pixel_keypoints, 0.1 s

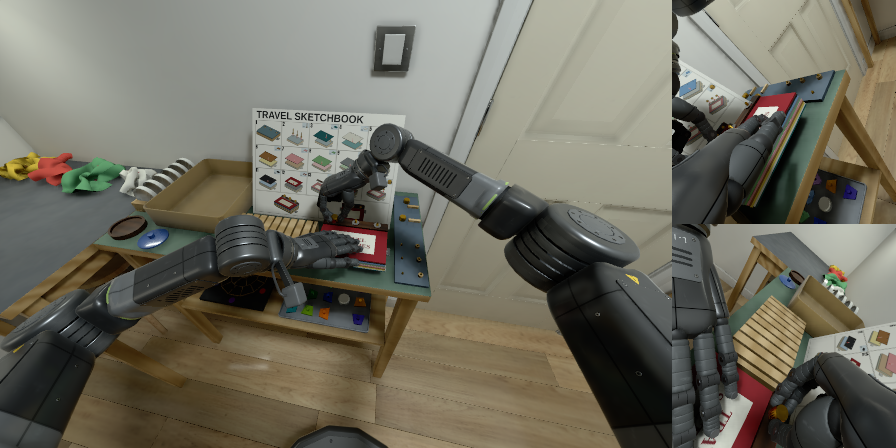R -1 -20 573, -4 73 68, -98 -15 11, 10, tips 15 35 124, 24 60 125, 6 60 125, -10 40 63, -21 40 56. L -25 115 497, 10 67 74, -77 52 -36, 30, tips 56 -104 75, 27 -143 97, 4 -154 102, -18 -145 98, -40 -123 85. Base. Head 4 33. Camera 1256, -1 -73 -68

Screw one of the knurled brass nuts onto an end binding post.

R500426501502489498496485505t503523491i497489496m500489495r500500498l500500499 L481531524481588516493574508t500500500i500500500m501522518r500501501l500501501 B500500500
